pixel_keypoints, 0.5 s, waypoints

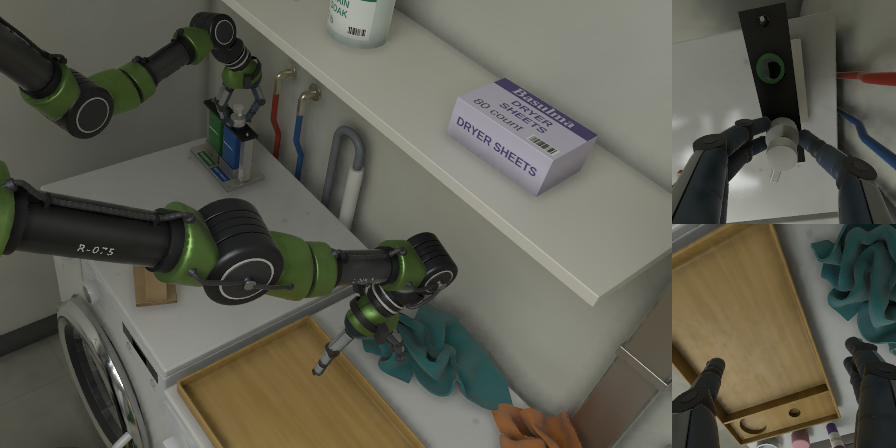R 40 233 1171, -16 73 67, 92 -14 36, 126, tips 0 -75 146, 12 74 147, -12 74 147. L -227 -251 1584, -16 73 67, 91 -16 39, 28, tips 0 23 146, 12 -22 147, -12 -23 147. Base. Camera 1086, 15 -73 -67

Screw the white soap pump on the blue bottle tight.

R535634501 L406273500407344490399335511t500487496i500510497m500509497 B500500500
